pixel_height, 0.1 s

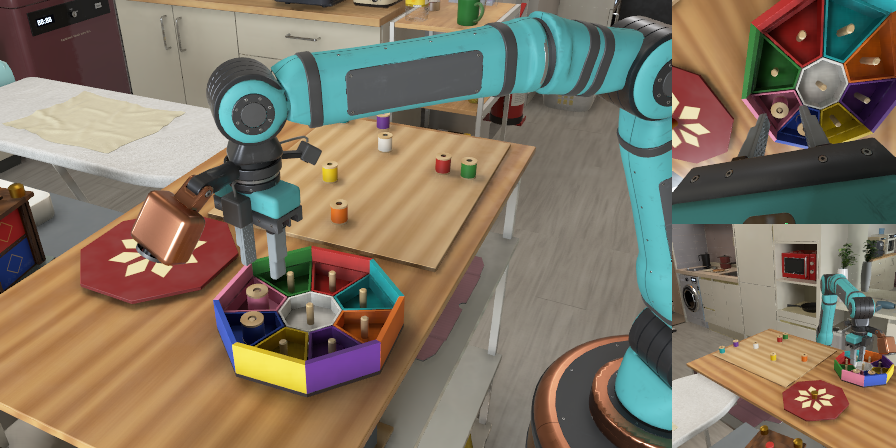R -108 488 717, 0 100 0, 79 0 -62, 43. Base. Camera 579, -1 52 86, 100 2 0

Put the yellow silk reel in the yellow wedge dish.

R281224094500500500500 B500500500
